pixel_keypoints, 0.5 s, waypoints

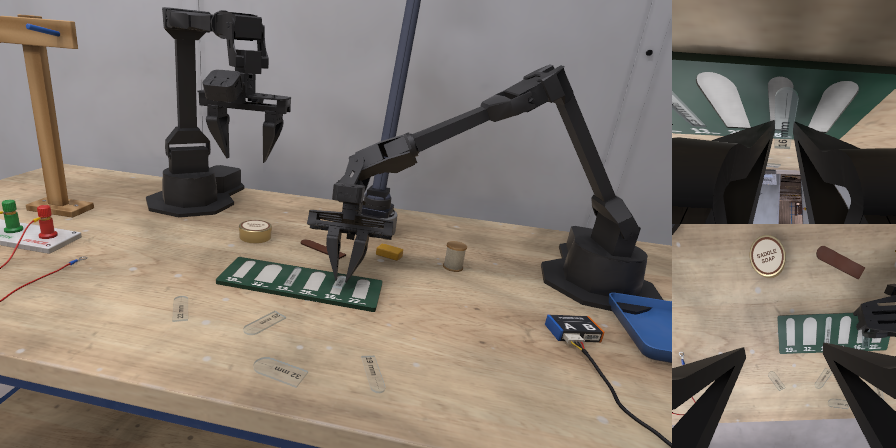R -158 -122 795, -7 93 36, 98 13 -15, 66. L 10 88 790, -18 95 -25, 98 14 -17, 16. Camera 1194, 7 -93 -36

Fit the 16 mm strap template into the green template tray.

R409288500387390500431398501 L515478502512576504495573502
